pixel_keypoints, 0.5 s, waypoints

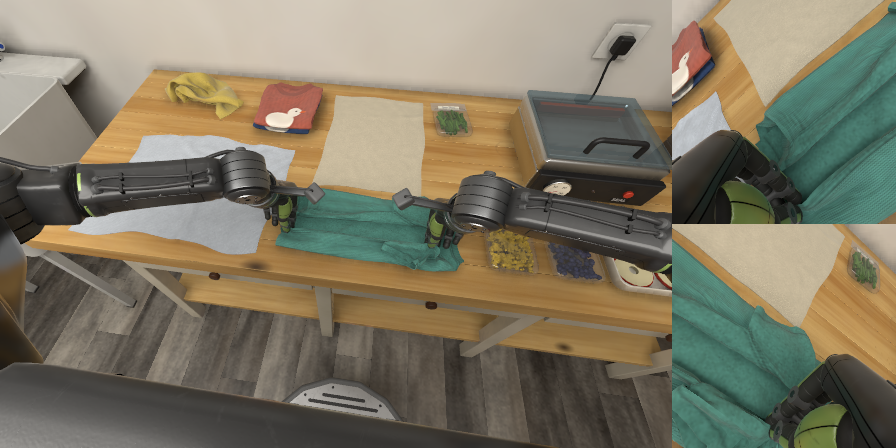R 195 37 635, -3 71 70, 18 -69 70, 0, tips 16 47 123, 22 53 126, 4 51 126, -13 46 121, -28 49 109. L -104 1 670, -3 71 70, -20 68 -70, 0, tips 16 -40 125, 22 -53 126, 5 -50 126, -13 -47 122, -28 -49 110. Base. Head 8 56. Camera 1427, 0 -55 -83

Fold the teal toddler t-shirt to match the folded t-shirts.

R611459494595531498595517504t500489500i499509499m500512499r500517501l499517501 L445431494449502501452492500t500503497i499493499m499488499r499484500l499484500 E499500
